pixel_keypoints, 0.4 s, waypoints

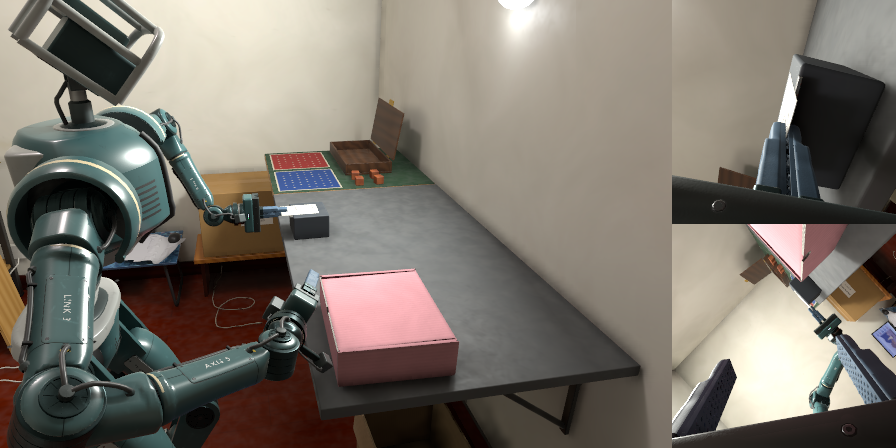R -68 136 962, 10 -29 95, -51 81 30, 88. L -163 -40 1568, 98 -7 18, -1 92 40, 0. Base. Camera 666, 0 -92 -40

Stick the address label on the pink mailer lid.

R451651500477573501450638500 L408479497446484500447471498 B500500500
